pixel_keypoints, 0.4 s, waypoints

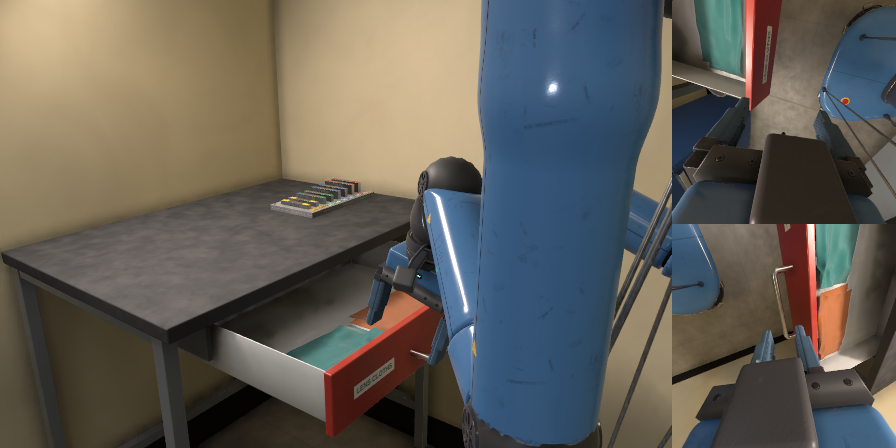R 240 99 958, -26 82 50, -73 -51 45, 32. L 96 151 785, -19 87 45, 75 42 -50, 94. Base. Camera 1210, -3 -96 -29

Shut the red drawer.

R668499502653599501627574502 L589553502601695501534632502 B485500500
